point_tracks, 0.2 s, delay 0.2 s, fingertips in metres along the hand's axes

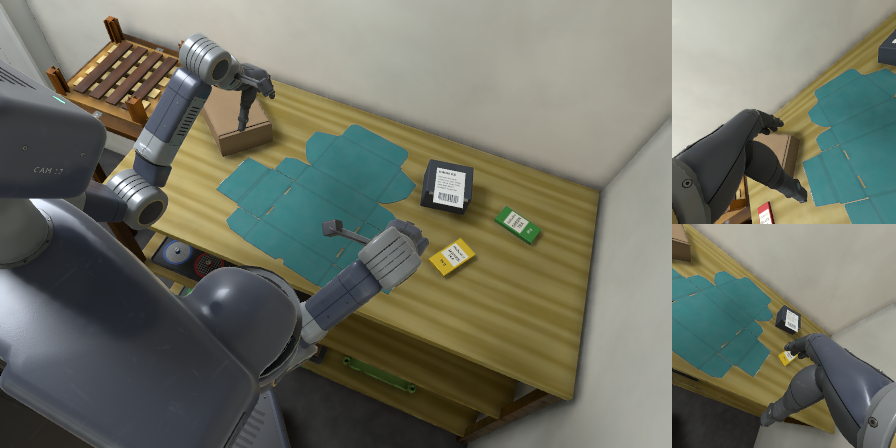R 96 67 893, -7 53 84, 44 -74 50, 96, tips 15 -12 123, 21 106 124, 4 106 125, -13 107 122, -28 104 102. L -177 -254 1057, -7 53 84, -44 74 -50, 96, tips 15 12 123, 21 -106 124, 4 -106 125, -13 -107 122, -28 -104 102. Base. Camera 1053, 7 -53 -85
0: (398.2, 224.8, 0.792)
1: (374.1, 283.6, 0.864)
2: (398.0, 235.3, 0.922)
3 thumb: (0.015, -0.012, 0.123)
4 index: (0.021, 0.106, 0.124)
5 middle: (0.004, 0.106, 0.125)
6 ring: (-0.013, 0.107, 0.122)
7 little: (-0.028, 0.104, 0.102)
10: (250.8, 64.4, 0.956)
11: (241.0, 125.0, 1.028)
12: (268.5, 92.5, 1.086)
13 thumb: (0.015, 0.012, 0.123)
14 index: (0.021, -0.106, 0.124)
15 middle: (0.004, -0.106, 0.125)
16 ring: (-0.013, -0.107, 0.122)
17 little: (-0.028, -0.104, 0.102)
base: (0.000, 0.000, 0.000)

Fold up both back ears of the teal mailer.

0: (396.5, 226.3, 0.788)
1: (372.6, 285.1, 0.860)
2: (396.8, 236.3, 0.918)
10: (249.0, 64.7, 0.952)
11: (239.4, 125.5, 1.024)
12: (267.0, 92.8, 1.082)
base: (0.018, -0.006, 0.016)
